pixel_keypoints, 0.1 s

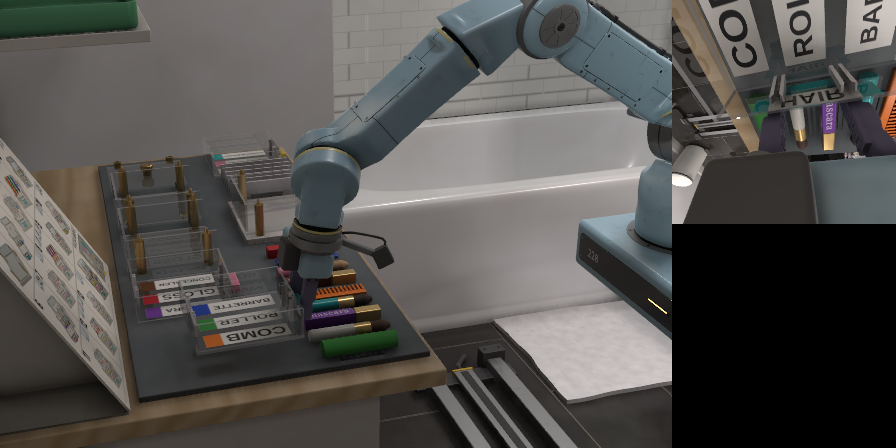R -41 110 1274, -15 93 34, -30 -37 88, 43. Base. Camera 665, -1 -92 -39

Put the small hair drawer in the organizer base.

R493451522485589525474564518
